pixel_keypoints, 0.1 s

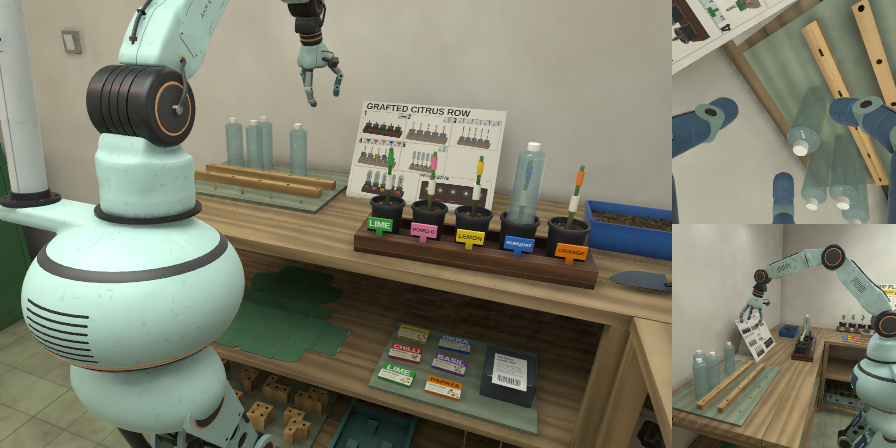R -46 -369 1335, 12 76 64, -98 19 -4, 75, tips 0 -46 146, 39 22 146, -40 22 146. Base. Camera 474, 2 -92 -39

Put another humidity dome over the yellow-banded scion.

R466253529489308531455317527t500500500i500500500m500500500
